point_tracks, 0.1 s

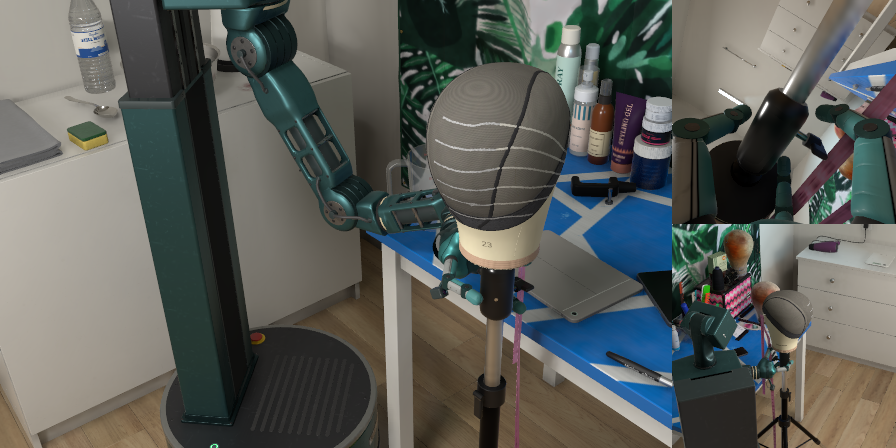R 253 95 1183, 38 48 -79, 92 -24 29, 85, tips 0 -51 152, 43 25 152, -44 25 153. Camera 833, -6 -86 -51
0: (463.6, 245.7, 1.277)
1: (473.8, 295.9, 1.167)
2: (534.2, 277.1, 1.198)
3: (0.000, -0.051, 0.152)
4: (0.043, 0.025, 0.152)
5: (-0.044, 0.025, 0.153)

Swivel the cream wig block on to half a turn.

0: (462.8, 245.1, 1.277)
1: (474.1, 294.8, 1.168)
2: (531.0, 277.5, 1.196)
3: (0.000, -0.046, 0.153)
4: (0.039, 0.022, 0.152)
5: (-0.040, 0.023, 0.153)
